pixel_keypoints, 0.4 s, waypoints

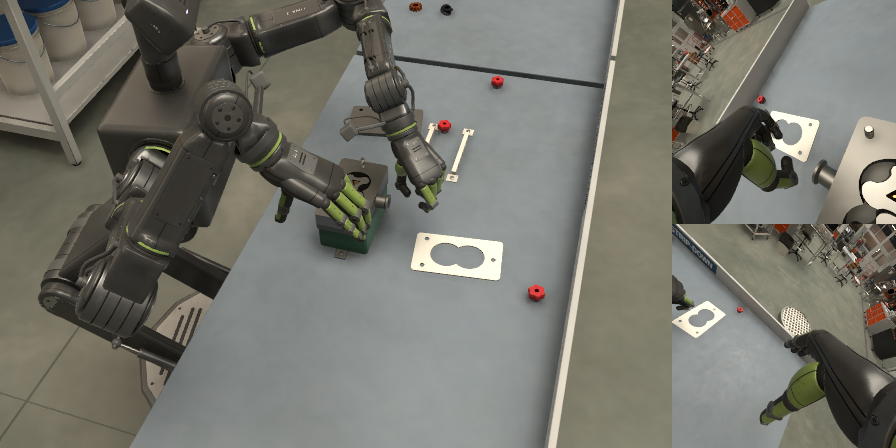R -21 -8 1038, 6 69 72, 98 7 -16, 96, tips 15 -12 123, 21 106 124, 4 106 125, -13 107 122, -28 104 102. L 152 -40 1414, 6 69 72, -59 -56 59, 16, tips 17 -25 106, 17 -69 106, 6 -44 73, -10 -40 65, -21 -39 59. Base. Camera 1092, -7 -69 -72

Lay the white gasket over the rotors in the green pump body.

R477394500445486500525495500 L600417510597478509602493510t500502501i499499502m500500502r500500501l500500501 B500500500
